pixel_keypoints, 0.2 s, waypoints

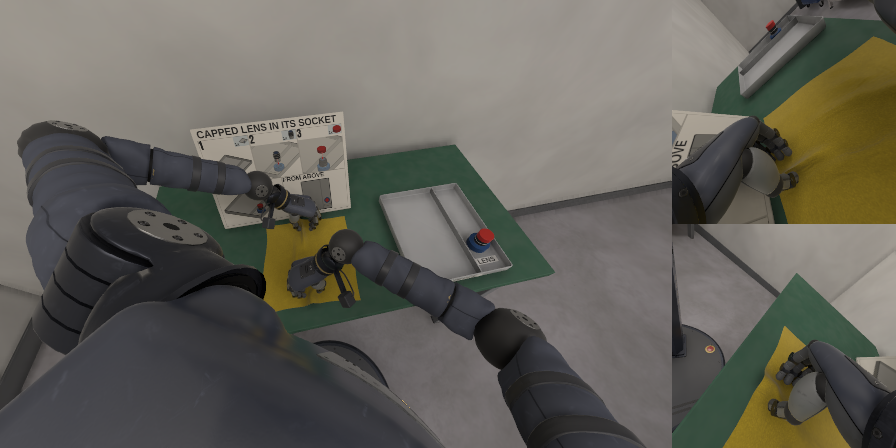R -77 184 627, 1 56 83, -98 16 -9, 28, tips 15 16 124, 21 58 125, 4 59 125, -12 61 122, -28 63 109. L -93 10 745, -1 55 83, -98 14 -11, 23, tips 14 -21 125, 21 -58 125, 4 -60 125, -13 -61 122, -28 -65 109. Base. Head 36 56. Camera 637, 0 -56 -83

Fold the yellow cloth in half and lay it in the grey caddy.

R465574502478596502464600503t500501500i500497501m500496501r500494500l500495500 L467468501467504501476502499t501491499i500503500m500505500r500505500l500505500 B500500500
